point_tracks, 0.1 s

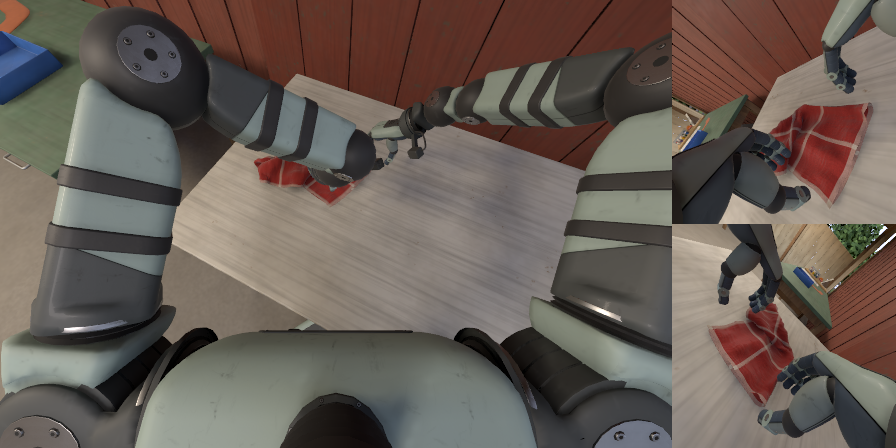R 108 -173 654, -4 50 87, -84 -49 24, 40, tips 12 13 104, 17 66 105, 3 66 106, -11 66 102. L -21 -108 619, 6 40 91, 46 80 -38, 40, tips 12 -13 105, 18 -66 105, 3 -66 105, -10 -66 102. Base. Head 0 64. Camera 1400, 0 -44 -90
0: (387.4, 115.2, 0.550)
1: (387.4, 160.6, 0.647)
2: (366.9, 150.7, 0.661)
3: (0.012, 0.013, 0.104)
4: (0.017, 0.066, 0.105)
5: (0.003, 0.066, 0.106)
6: (-0.011, 0.066, 0.102)
10: (320.6, 144.6, 0.509)
11: (331.8, 187.7, 0.607)
12: (320.8, 169.4, 0.630)
13: (0.012, -0.013, 0.105)
14: (0.018, -0.066, 0.105)
15: (0.003, -0.066, 0.105)
16: (-0.010, -0.066, 0.102)
base: (0.000, 0.000, 0.000)
head: (0.001, 1.115)

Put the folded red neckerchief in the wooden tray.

0: (387.4, 115.9, 0.551)
1: (387.5, 161.1, 0.648)
2: (366.8, 151.3, 0.662)
3: (0.013, 0.014, 0.105)
4: (0.017, 0.065, 0.105)
5: (0.003, 0.065, 0.106)
10: (321.5, 146.4, 0.509)
11: (332.7, 189.2, 0.607)
12: (321.3, 171.0, 0.630)
16: (-0.010, -0.067, 0.102)
head: (0.001, 1.114)
